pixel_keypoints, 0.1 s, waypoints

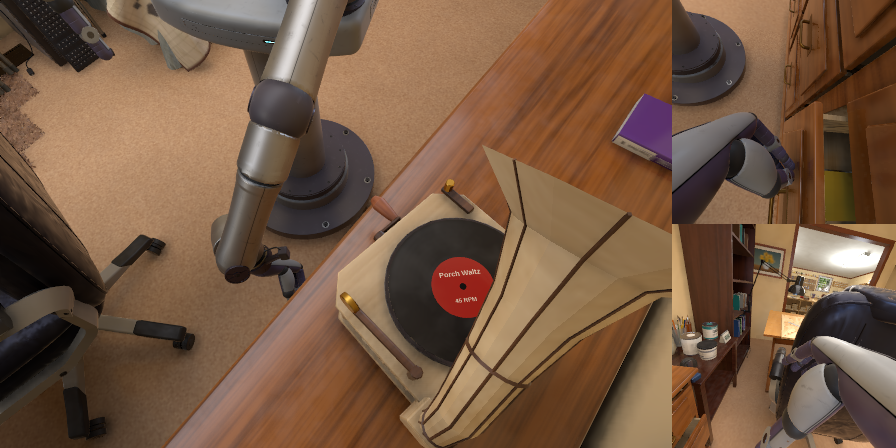R -342 -190 449, 16 80 58, -83 43 -36, 106, tips 16 -12 136, 28 115 137, 6 116 138, -18 116 134. L -81 190 876, 31 93 19, -32 30 -90, 0, tips 16 -45 136, 23 -57 138, 6 -55 137, -12 -57 134. Camera 1320, -5 -42 -91

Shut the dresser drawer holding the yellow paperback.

R143106500 L455561491471635491474628491t500498499i500502499m500500499r500500500
